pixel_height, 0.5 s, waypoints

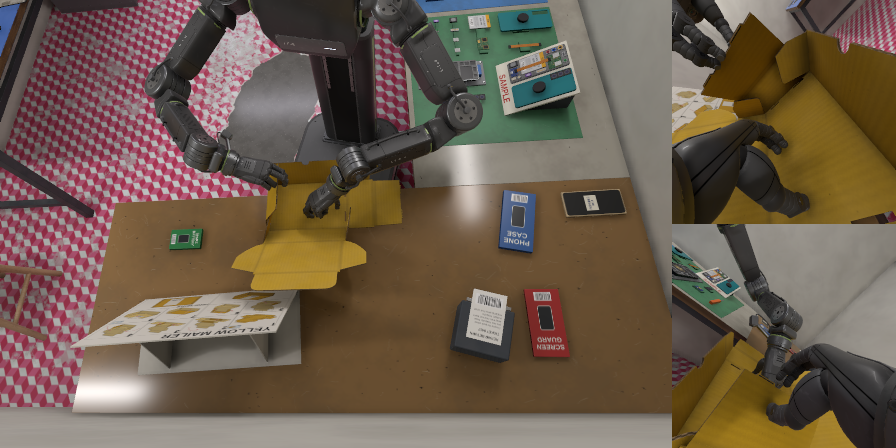R -253 956 514, 39 92 -9, 89 -40 -22, 29, tips 12 19 104, 20 61 105, 5 60 105, -8 34 55, -18 33 50. L -147 1074 481, 2 99 -14, 97 1 25, 60, tips 13 -3 104, 20 -76 105, 6 -76 105, -8 -34 55, -18 -33 50. Base. Camera 1089, -10 92 38, 99 11 0

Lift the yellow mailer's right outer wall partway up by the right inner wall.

R278181130500500501499t500500501i500500500m500501500r500500500l500500500 L324210007500500500503t504503500i501499501m500500500r500500500l500500500 B500500500
